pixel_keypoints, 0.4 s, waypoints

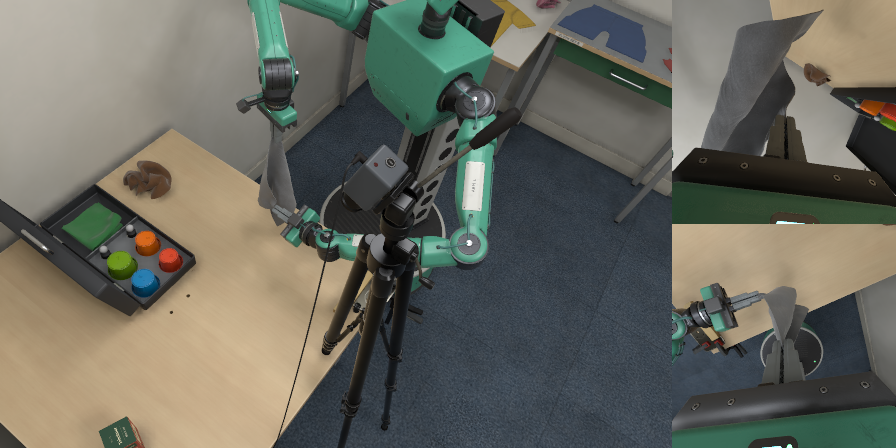R -160 -234 1387, -10 57 81, -64 -66 38, 2. L -172 -39 1524, -73 -47 49, -61 77 -17, 2. Base. Camera 1418, 11 -58 -81

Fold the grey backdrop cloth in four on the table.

R443316513444369514441364511 L466500477437481488440477488 B500500500
